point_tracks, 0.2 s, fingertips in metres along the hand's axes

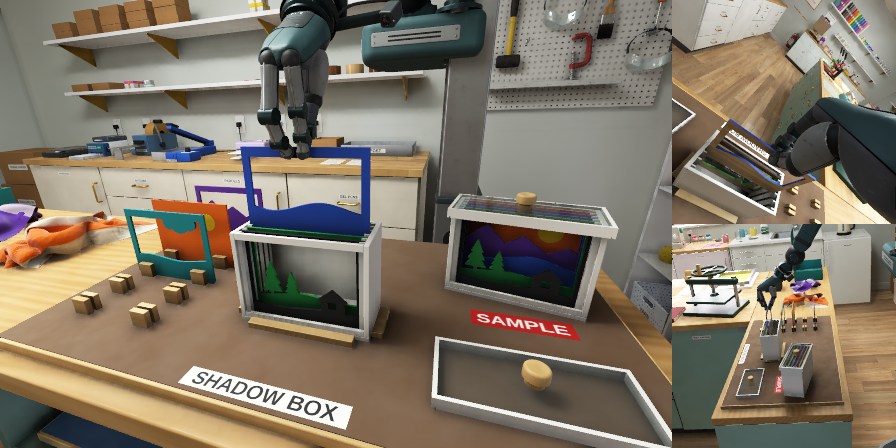R -39 -83 342, 1 96 27, -38 25 -89, 0, tips 16 38 124, 22 51 126, 4 53 125. Base. Camera 263, -3 -94 -34
0: (293.6, 15.7, 0.310)
1: (302.5, 144.2, 0.351)
2: (293.3, 144.8, 0.333)
3 thumb: (0.016, 0.038, 0.124)
4 index: (0.022, 0.051, 0.126)
5 middle: (0.004, 0.053, 0.125)
base: (0.000, 0.000, 0.000)

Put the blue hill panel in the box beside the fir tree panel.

0: (294.9, 44.4, 0.319)
1: (303.4, 166.4, 0.360)
2: (294.4, 168.2, 0.342)
3 thumb: (0.016, 0.050, 0.120)
4 index: (0.021, 0.046, 0.124)
5 middle: (0.005, 0.050, 0.124)
